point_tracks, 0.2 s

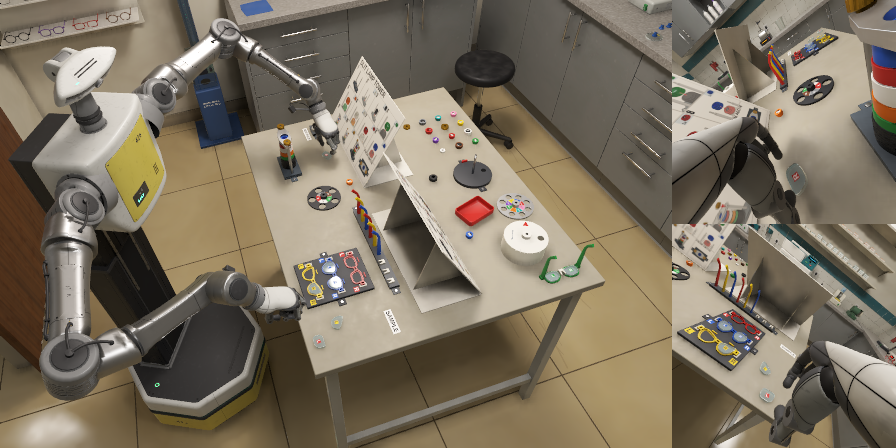R -129 240 1342, 7 67 74, 95 -27 16, 14, tips 16 29 122, 18 72 123, 7 47 80, -11 44 72. L -34 -284 1969, 7 67 74, -58 -58 57, 30, tips 14 -19 122, 16 -83 123, 7 -47 80, -11 -44 71. Base. Camera 1298, -7 -67 -74
0: (278.3, 288.9, 1.253)
1: (278.7, 317.5, 1.340)
2: (291.5, 313.5, 1.345)
3: (0.016, 0.029, 0.122)
4: (0.018, 0.072, 0.123)
5: (0.007, 0.047, 0.080)
6: (-0.011, 0.044, 0.072)
10: (323.4, 122.9, 1.880)
11: (322.3, 145.2, 1.983)
12: (329.8, 151.7, 1.954)
13: (0.014, -0.019, 0.122)
14: (0.016, -0.083, 0.123)
15: (0.007, -0.047, 0.080)
16: (-0.011, -0.044, 0.071)
base: (0.000, 0.000, 0.000)

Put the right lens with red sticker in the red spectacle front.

0: (278.5, 288.9, 1.254)
1: (278.9, 317.4, 1.340)
2: (291.6, 313.5, 1.345)
6: (-0.010, 0.044, 0.072)
10: (323.9, 127.3, 1.896)
11: (322.8, 149.4, 1.999)
12: (330.4, 155.8, 1.970)
13: (0.014, -0.018, 0.122)
14: (0.016, -0.082, 0.123)
base: (0.000, 0.000, 0.001)
